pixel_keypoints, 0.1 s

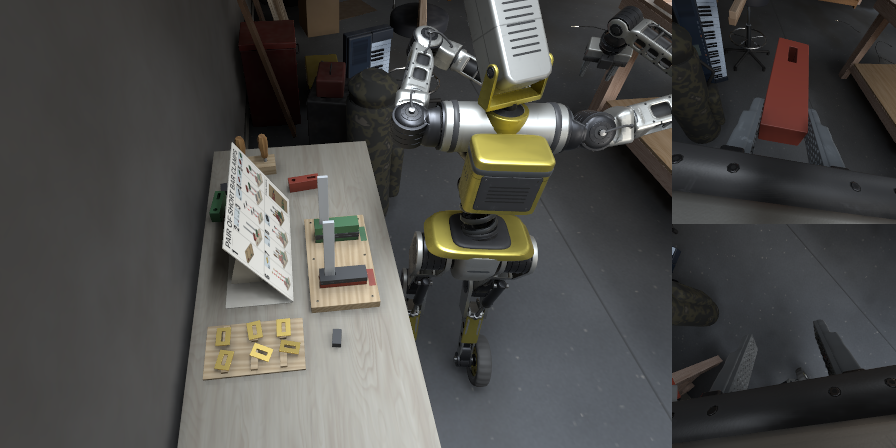R 780 -451 1352, 17 32 93, 92 28 -27, 61. L 541 -429 1435, 20 -34 92, 97 16 -16, 42. Base. Camera 1102, -1 -68 -74

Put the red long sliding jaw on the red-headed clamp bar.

R772234501 L673302500670299502663298498 B498500516
